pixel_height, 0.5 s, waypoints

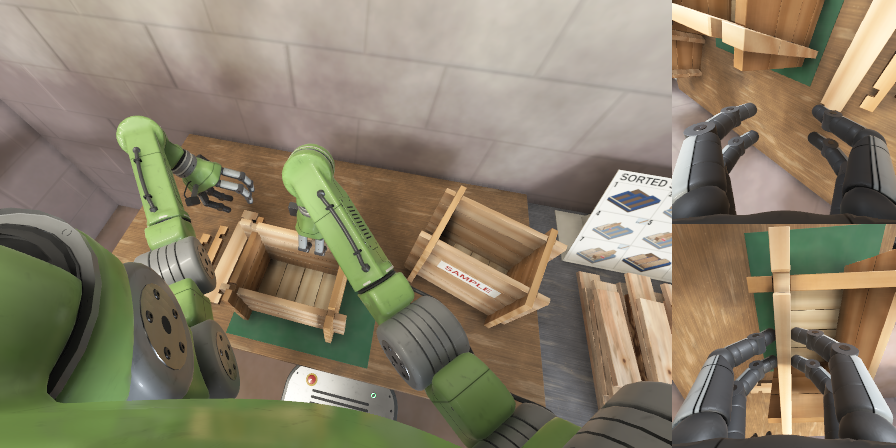R -42 649 325, 1 100 0, -26 0 -97, 13, tips 18 -15 146, 18 15 147, -18 15 146, -18 -15 146. L -255 666 456, 51 86 2, -86 51 -3, 61, tips 18 39 146, 18 -38 146, -18 -39 147, -18 38 147. Base. Head 13 60. Camera 848, 0 87 50, 100 0 0

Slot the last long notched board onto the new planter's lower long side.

R323226236493526503521t500490500i500510500m500510500r500490500 L234218093505530556501t500499500m500500500r500500500 B500500500
